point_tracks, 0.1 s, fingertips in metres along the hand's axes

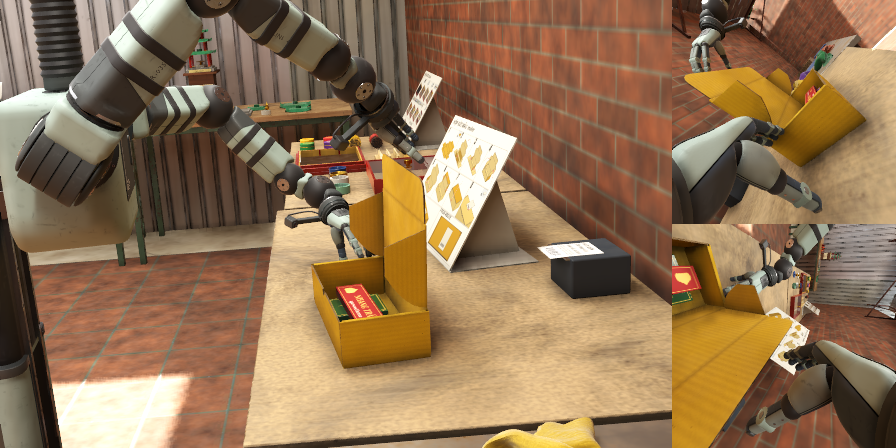R 127 -119 1383, 71 65 28, -14 -26 95, 81, tips 13 -10 103, 18 89 104, 4 90 105, -11 90 102. L 35 72 1631, 28 94 -20, -34 29 90, 81, tips 13 11 103, 18 -89 104, 3 -92 104, -11 -90 102. Base. Camera 537, -7 -97 -25
0: (360.7, 102.4, 1.349)
1: (418.2, 157.4, 1.335)
2: (404.4, 146.5, 1.431)
3 thumb: (0.013, -0.010, 0.103)
4 index: (0.018, 0.089, 0.104)
5 middle: (0.004, 0.090, 0.105)
6 ring: (-0.011, 0.090, 0.102)
10: (336.0, 202.5, 1.655)
11: (344.0, 265.7, 1.676)
12: (362.3, 252.8, 1.586)
13 thumb: (0.013, 0.011, 0.103)
14 index: (0.018, -0.089, 0.104)
15 middle: (0.003, -0.092, 0.104)
16 ring: (-0.011, -0.090, 0.102)
base: (0.000, 0.000, 0.000)

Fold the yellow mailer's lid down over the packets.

0: (359.8, 103.5, 1.349)
1: (417.2, 158.6, 1.335)
2: (403.4, 147.6, 1.431)
3 thumb: (0.013, -0.011, 0.103)
4 index: (0.018, 0.090, 0.104)
5 middle: (0.004, 0.090, 0.106)
6 ring: (-0.011, 0.091, 0.101)
10: (336.3, 203.8, 1.655)
11: (343.8, 267.0, 1.677)
12: (362.3, 254.7, 1.587)
14 index: (0.017, -0.089, 0.104)
15 middle: (0.003, -0.087, 0.105)
